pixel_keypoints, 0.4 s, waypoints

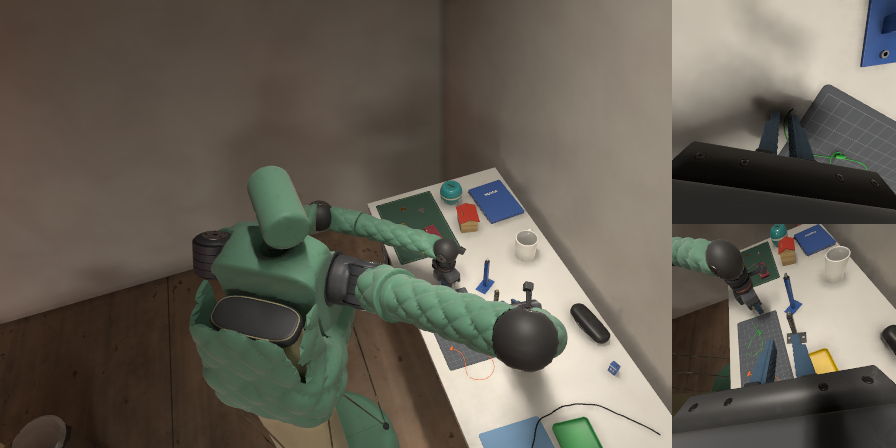R 533 246 1668, -5 -11 99, 98 -18 3, 22. L 411 231 2020, 15 67 73, 46 60 -65, 14. Camera 1695, -15 -67 -73

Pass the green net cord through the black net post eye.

R685633500 L607562501610596501604587501
